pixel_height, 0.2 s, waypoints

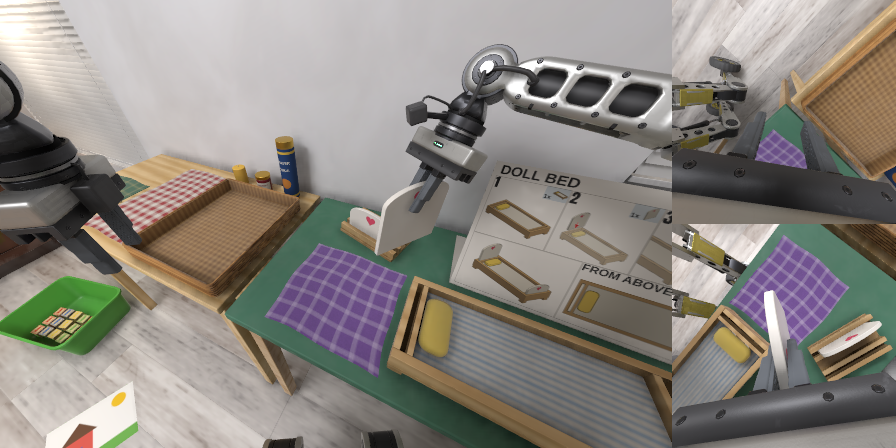R 142 244 337, -35 92 -17, -45 -1 89, 10. L -312 241 218, 0 100 0, -14 0 99, 45. Base. Camera 482, 0 66 75, 100 0 0

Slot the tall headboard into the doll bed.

R417216233499482500490 L118250241 B500500500
